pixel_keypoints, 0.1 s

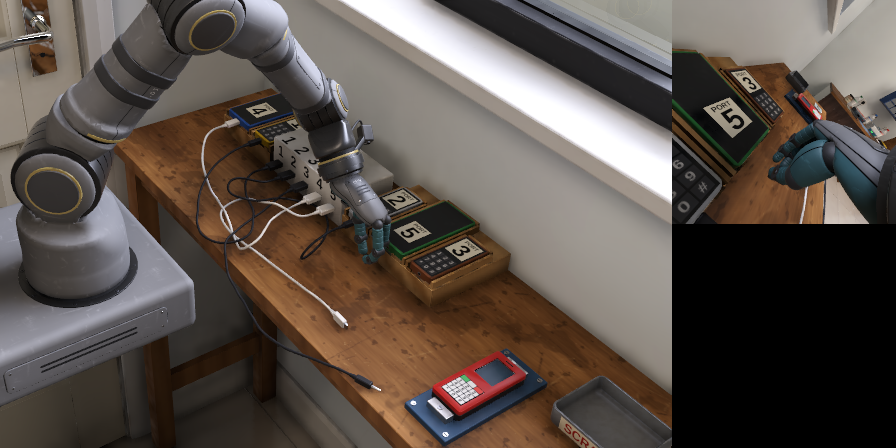R 45 38 1359, -4 81 58, 60 48 -64, 6, tips 13 30 105, 17 49 105, 3 49 105. Base. Camera 1689, 5 -80 -60

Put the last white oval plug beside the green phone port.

Rt500500499i500500500m500500500 B500500500
